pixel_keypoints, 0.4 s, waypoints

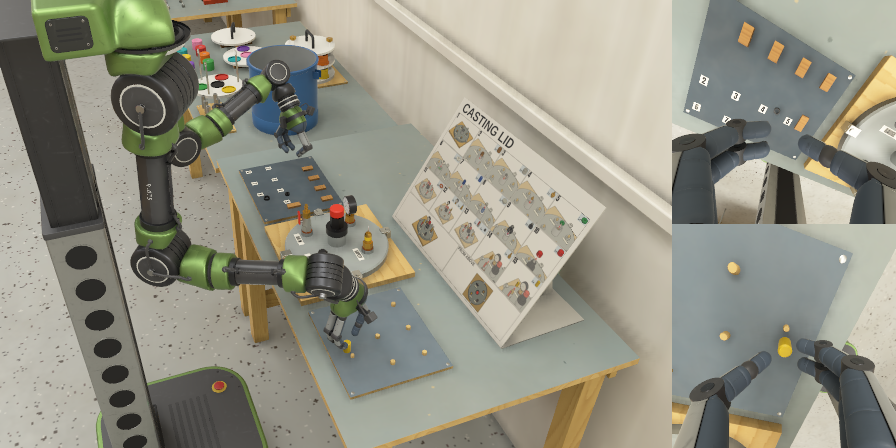R 27 252 1507, -1 80 60, -73 41 -55, 27, tips 0 -23 145, 12 22 147, -12 22 146. L -123 -206 1960, 0 80 60, 69 44 -58, 26, tips 0 22 129, 12 -21 131, -12 -21 131. Base. Camera 1987, 1 -80 -60

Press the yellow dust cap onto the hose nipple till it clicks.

R512615509519664509502681507t500500500i500500500m500500500 L456340500t500499500i500500500m500500500 B499500500
